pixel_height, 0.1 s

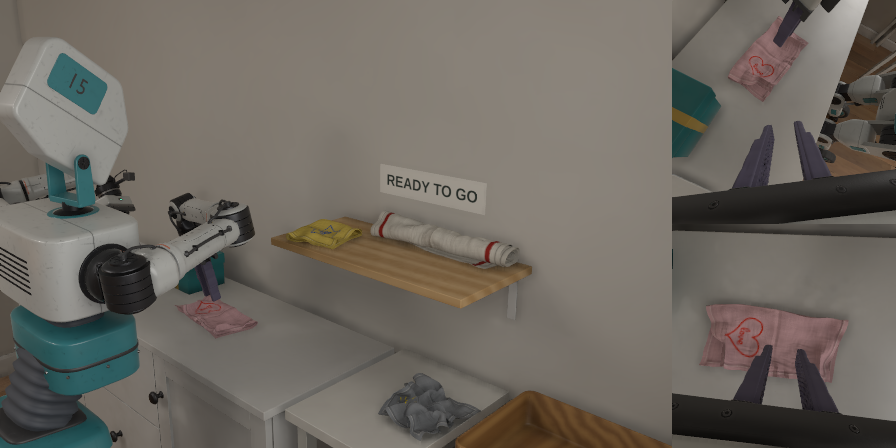R -342 717 1758, 19 97 15, 61 0 -80, 34. L -569 632 1861, 41 85 -33, -22 -26 -94, 30. Base. Camera 839, 0 29 96, 100 1 0

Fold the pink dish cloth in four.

R212298102500499499500 B500500500
